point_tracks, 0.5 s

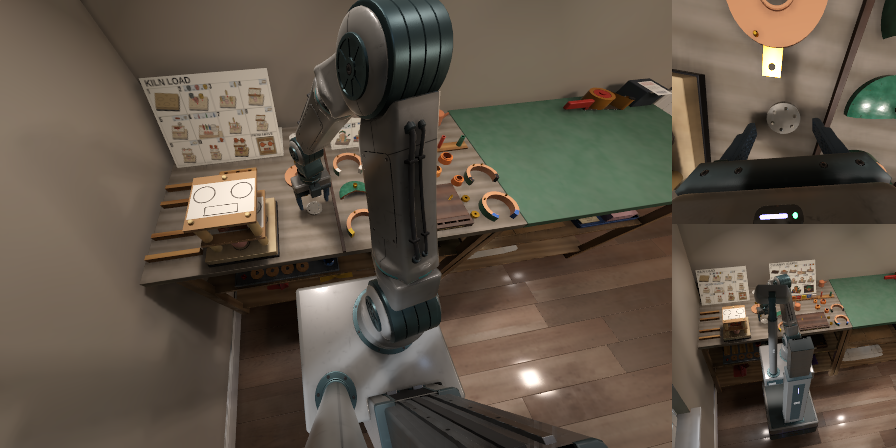R -75 -76 756, -1 52 86, 91 -35 22, 80. Base. Camera 1493, 0 -52 -86
0: (309.4, 175.8, 0.654)
1: (298.7, 205.6, 0.746)
2: (326.2, 195.8, 0.767)
base: (0.000, 0.000, 0.000)

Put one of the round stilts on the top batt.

0: (309.5, 176.6, 0.656)
1: (299.2, 206.2, 0.748)
2: (326.6, 196.3, 0.769)
